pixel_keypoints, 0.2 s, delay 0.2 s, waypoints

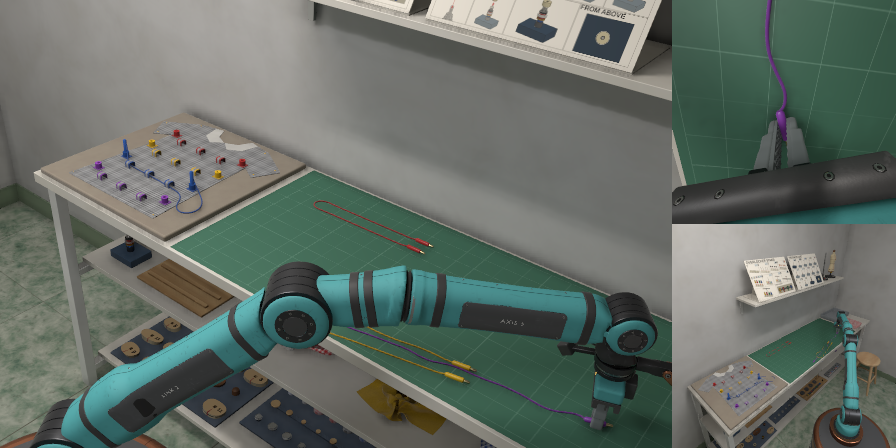R 477 356 1427, -4 84 53, 33 -49 80, 9. Base. Camera 1054, 4 -85 -53

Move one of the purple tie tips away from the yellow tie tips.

R773716500758801496759777503 B500500500
